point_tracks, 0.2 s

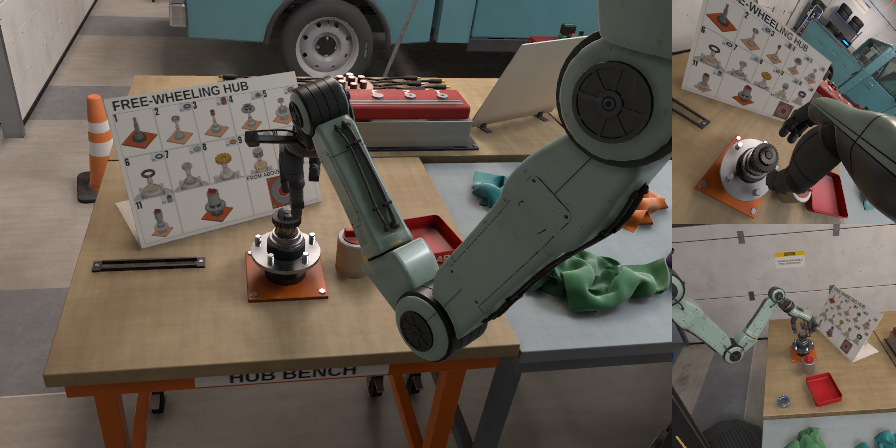R -75 -49 1125, -6 83 56, -15 -56 81, 64, tips 19 15 149, 30 98 150, 8 98 150, -13 49 79. Camera 774, 7 -83 -56
0: (294.8, 135.4, 1.058)
1: (295.3, 208.5, 1.091)
2: (291.0, 183.7, 1.159)
3: (0.019, 0.015, 0.149)
4: (0.030, 0.098, 0.150)
5: (0.008, 0.098, 0.150)
6: (-0.013, 0.049, 0.079)

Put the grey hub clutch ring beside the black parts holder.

0: (288.4, 147.7, 1.067)
1: (288.5, 218.5, 1.104)
2: (284.9, 195.7, 1.166)
3: (0.020, 0.018, 0.149)
4: (0.030, 0.096, 0.150)
5: (0.008, 0.095, 0.150)
6: (-0.013, 0.048, 0.079)
